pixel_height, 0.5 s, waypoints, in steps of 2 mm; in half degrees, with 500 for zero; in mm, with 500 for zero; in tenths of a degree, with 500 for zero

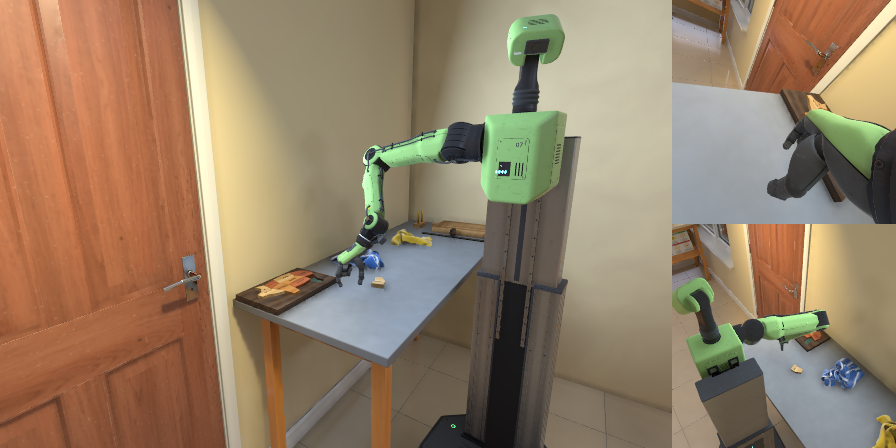R 41 471 1123, 4 100 -2, -99 4 -16, 34, tips 15 13 125, 15 81 125, 6 44 74, -10 40 66. Base. Camera 1420, 0 23 97, 100 2 0

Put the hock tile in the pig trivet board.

R350281474500500500500t500500500i500500500m501500500r500500501 B374507434
